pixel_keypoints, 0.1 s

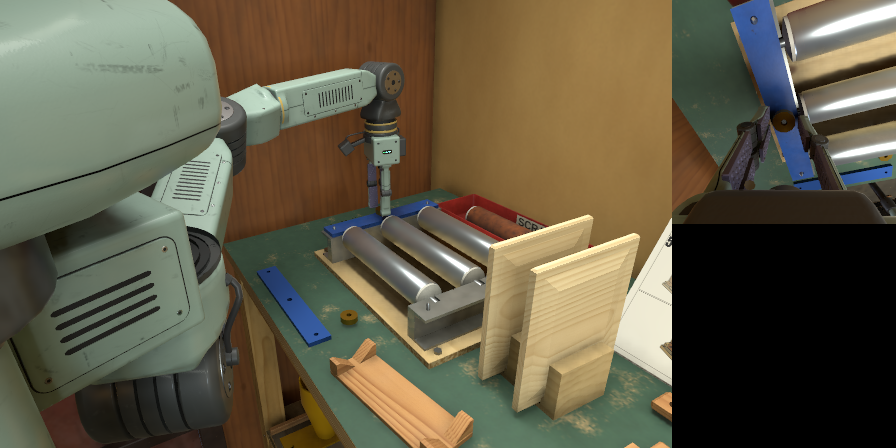R 96 -45 990, 6 91 42, 19 40 -89, 36. Base. Camera 477, -6 -90 -42

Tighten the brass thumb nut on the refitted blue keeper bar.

R544383500541459500549474500
